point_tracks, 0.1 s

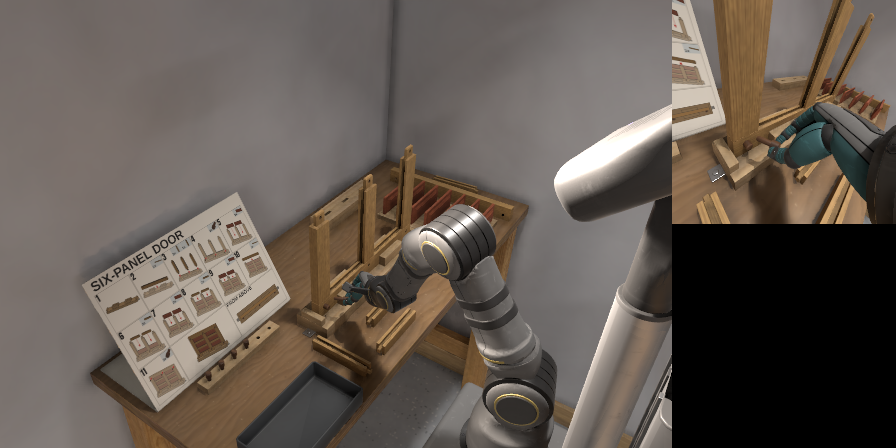R 28 168 1315, -52 58 62, 19 -63 75, 2, tips 14 28 104, 13 49 105, 6 38 55. Base. Camera 979, 0 -83 -56
0: (377.3, 269.1, 1.240)
1: (346.3, 301.0, 1.306)
2: (348.0, 293.8, 1.323)
3: (0.014, 0.028, 0.104)
4: (0.013, 0.049, 0.105)
5: (0.006, 0.038, 0.055)
base: (0.000, 0.000, 0.000)

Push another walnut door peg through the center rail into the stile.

0: (396.7, 256.5, 1.270)
1: (366.4, 281.9, 1.351)
2: (369.3, 276.0, 1.364)
3: (0.014, 0.037, 0.102)
4: (0.014, 0.041, 0.102)
5: (0.006, 0.037, 0.053)
